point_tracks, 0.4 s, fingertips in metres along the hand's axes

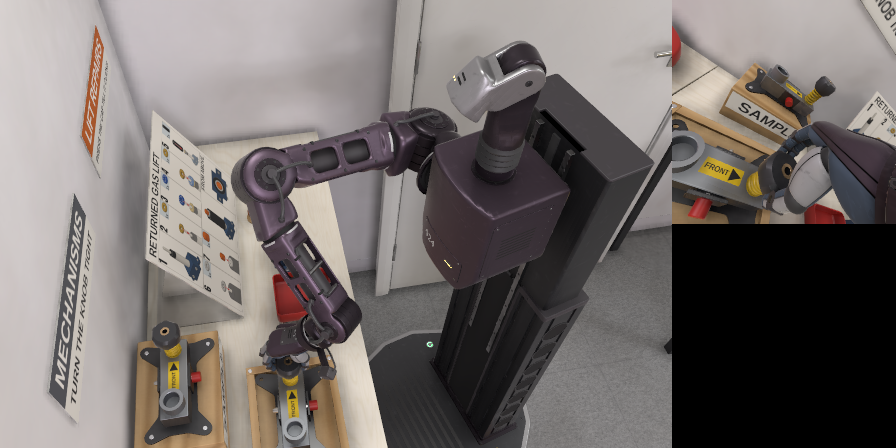R -93 266 1144, 1 62 79, -99 -10 9, 44, tips 10 8 104, 20 64 105, 5 65 106, -8 35 48, -18 34 44. Base. Camera 1190, -1 -62 -78
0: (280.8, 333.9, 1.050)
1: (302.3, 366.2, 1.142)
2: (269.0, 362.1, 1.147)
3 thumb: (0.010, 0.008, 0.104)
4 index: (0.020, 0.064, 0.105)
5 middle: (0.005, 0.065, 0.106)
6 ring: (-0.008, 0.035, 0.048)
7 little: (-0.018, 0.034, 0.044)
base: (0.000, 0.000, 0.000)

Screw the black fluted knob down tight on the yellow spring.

0: (280.2, 333.8, 1.050)
1: (293.0, 373.6, 1.133)
2: (278.1, 354.7, 1.157)
3 thumb: (0.017, 0.037, 0.098)
4 index: (0.018, 0.050, 0.103)
5 middle: (0.005, 0.048, 0.101)
6 ring: (-0.009, 0.036, 0.047)
7 little: (-0.018, 0.035, 0.043)
